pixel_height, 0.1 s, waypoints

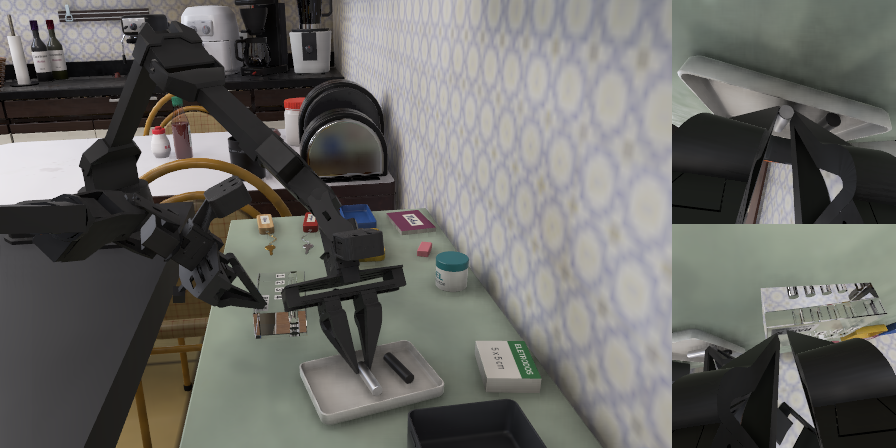R -114 355 652, 67 69 28, -38 0 93, 9. L 18 391 555, 21 77 -60, 94 1 34, 12. Camera 410, -1 36 93, 100 3 0

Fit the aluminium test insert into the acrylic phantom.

R258297055500500500500 L360327060496476530490
